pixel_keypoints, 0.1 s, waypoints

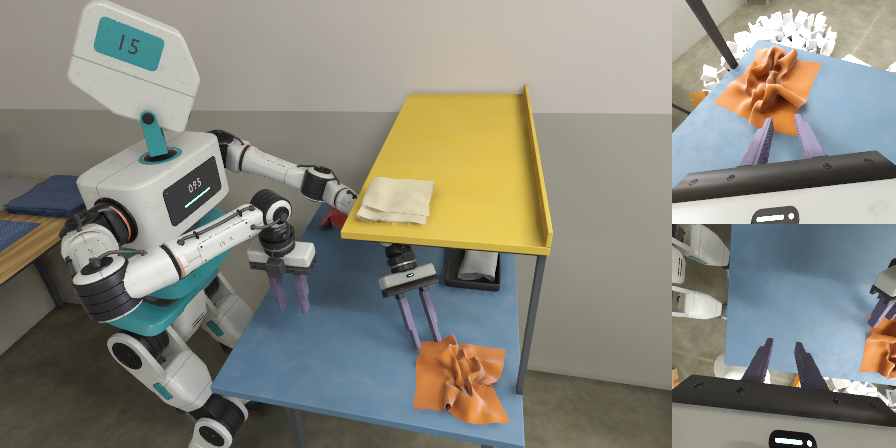R -92 176 1044, 12 79 60, 96 7 -28, 40. L 210 268 1109, 28 94 -18, -95 23 -23, 40. Base. Camera 841, -9 -85 -52

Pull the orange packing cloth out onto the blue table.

R448560499446617500471622500 L573601504577680506600670506 B500500500
